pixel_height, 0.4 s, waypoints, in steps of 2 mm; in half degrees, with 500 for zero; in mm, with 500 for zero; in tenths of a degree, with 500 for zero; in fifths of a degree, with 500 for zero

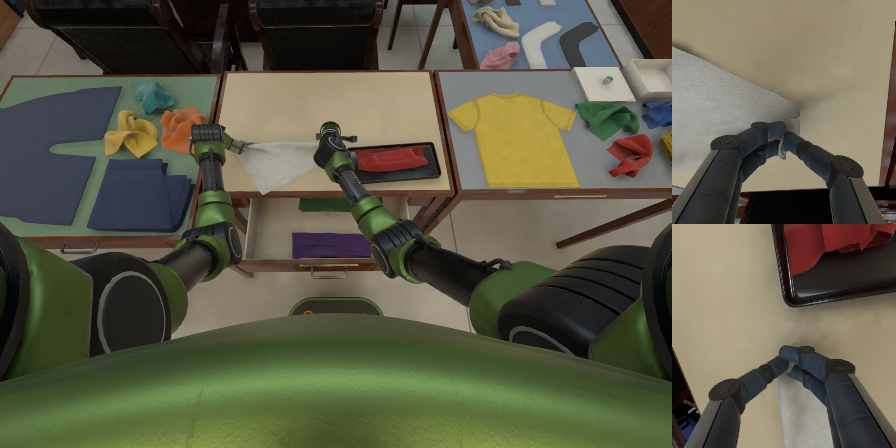R -16 810 621, 0 90 43, 0 43 -90, 0, tips 0 -4 143, 12 4 144, -12 8 146. L -353 816 619, 27 88 38, -84 2 54, 0, tips 0 6 142, 12 -6 145, -12 -7 145. Base. Head 0 69. Camera 1638, 0 93 36, 100 0 0

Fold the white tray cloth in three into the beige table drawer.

R330144414500500500501t500506497i500496498m500492496 L238146407500500500516t500513503i500487501m500488501 B500500500
